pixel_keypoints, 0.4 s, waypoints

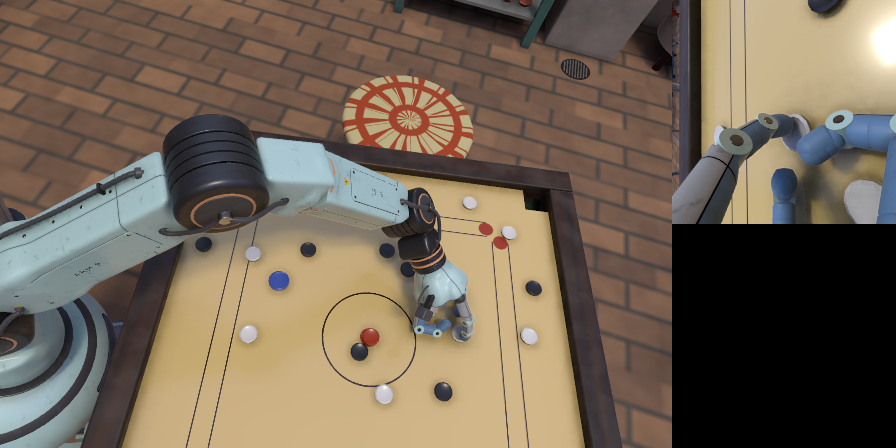R 227 196 814, 45 85 29, -47 -5 88, 10, tips 0 -1 147, 17 9 109, -16 10 108. Base. Camera 800, 8 -49 -87

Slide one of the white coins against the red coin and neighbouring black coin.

R554602474594678482582673481t500501500i500500500m500500501 B500500500
